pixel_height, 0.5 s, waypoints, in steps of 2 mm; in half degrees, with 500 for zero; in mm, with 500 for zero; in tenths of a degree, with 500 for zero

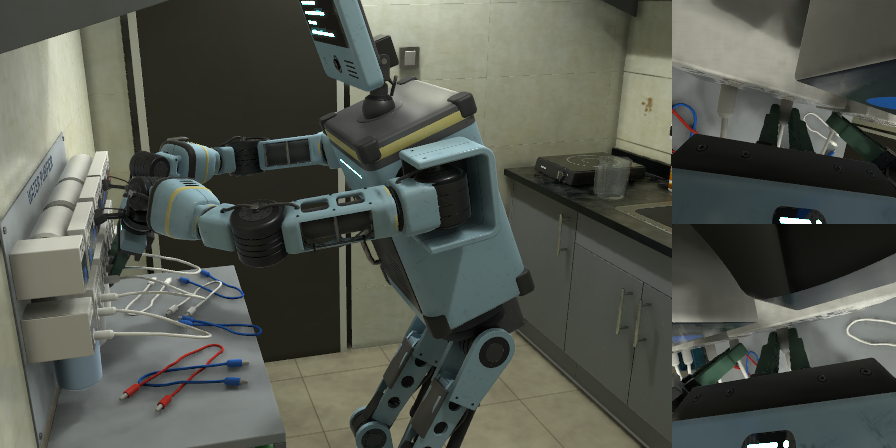R -515 546 1484, -36 84 -40, -23 34 91, 14. L -486 551 1393, -49 85 19, -24 -34 91, 14. Base. Camera 1532, 0 31 95, 100 1 0

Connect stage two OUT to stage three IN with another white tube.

R115250493499501501486 L115267490500500501486
